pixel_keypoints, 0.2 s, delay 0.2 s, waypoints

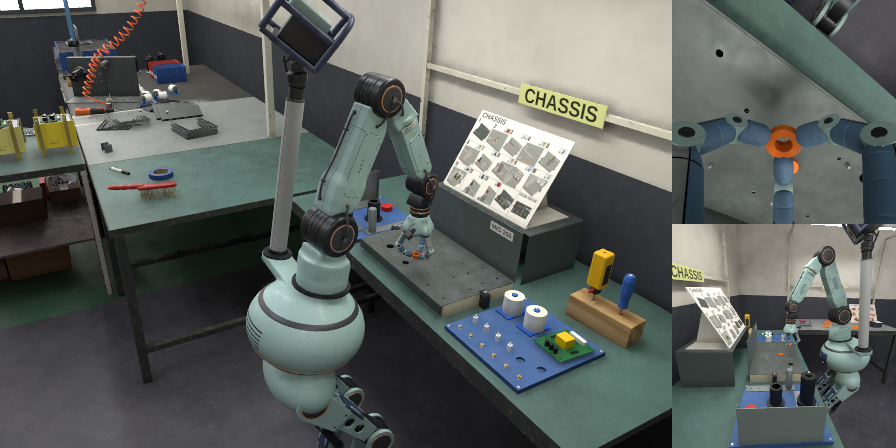R 256 103 1752, 0 90 44, -54 -37 75, 24, tips 0 -21 131, 17 10 131, -16 9 131. Base. Camera 961, 0 -89 -45

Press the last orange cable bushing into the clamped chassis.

R571499529571551533566545526t500504498i493496496m507496496 B500500500
